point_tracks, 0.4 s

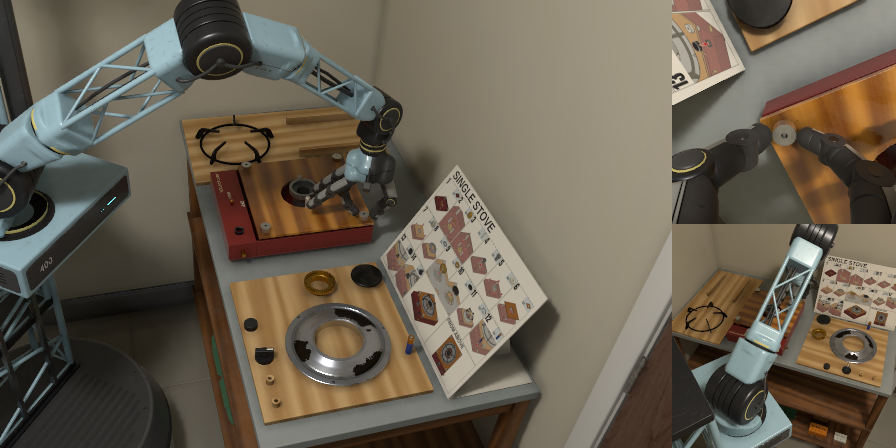R 69 -35 1795, -7 75 65, -98 -17 9, 23, tips 0 -24 176, 30 125 157, 0 22 178, -30 125 157. Base. Camera 1247, 8 -75 -65
0: (369.1, 168.1, 1.717)
1: (372.8, 210.0, 1.793)
2: (355.1, 207.0, 1.797)
3: (0.000, -0.024, 0.176)
4: (0.030, 0.125, 0.157)
5: (0.000, 0.022, 0.178)
6: (-0.030, 0.125, 0.157)
base: (0.000, 0.000, 0.000)

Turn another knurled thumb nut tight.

0: (369.2, 168.3, 1.717)
1: (367.4, 211.1, 1.790)
2: (360.2, 205.8, 1.802)
3: (0.000, -0.018, 0.174)
4: (0.030, 0.122, 0.159)
5: (0.000, 0.015, 0.176)
6: (-0.030, 0.123, 0.159)
